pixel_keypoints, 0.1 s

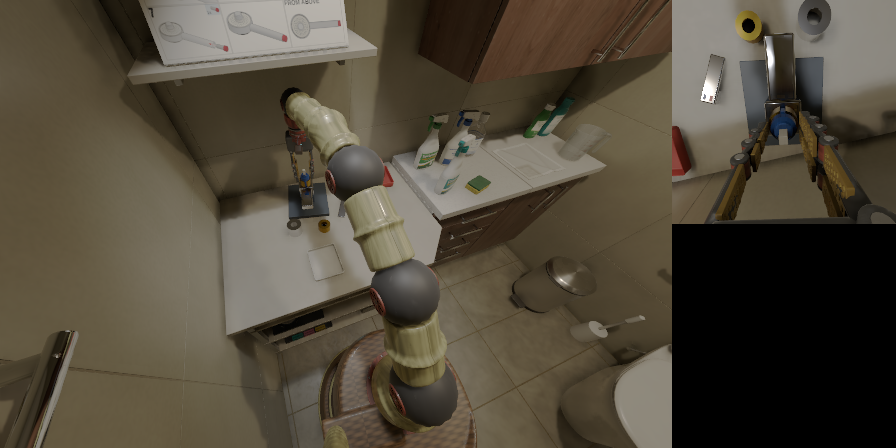R -128 -202 907, 0 61 79, -99 10 -8, 43. Base. Camera 756, 0 -61 -79

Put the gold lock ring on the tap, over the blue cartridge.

R464384498477422499458425497
